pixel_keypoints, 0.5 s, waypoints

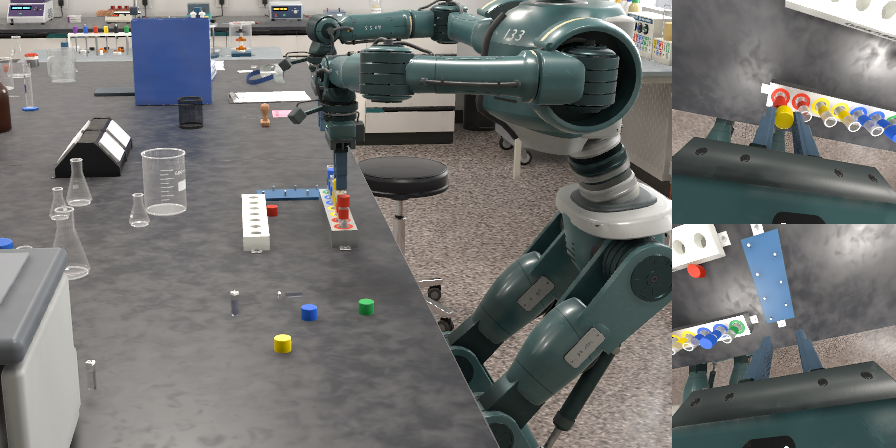R -27 -224 2275, 1 96 30, -10 -29 95, 33. L 9 -82 1940, 1 96 29, -10 -29 95, 24. Base. Camera 613, 0 -96 -29

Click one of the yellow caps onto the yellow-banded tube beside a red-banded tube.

R487269500 L502333539501420536503426541 B500500500
